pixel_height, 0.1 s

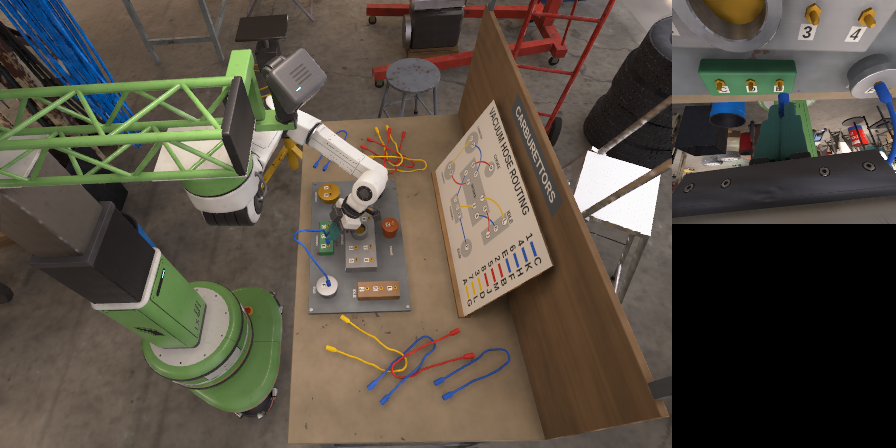R -82 1023 629, -53 84 -15, 27 0 -96, 4. Base. Camera 1125, -5 84 55, 100 7 0

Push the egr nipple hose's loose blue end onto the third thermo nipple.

R330234103500500500496 B500500500
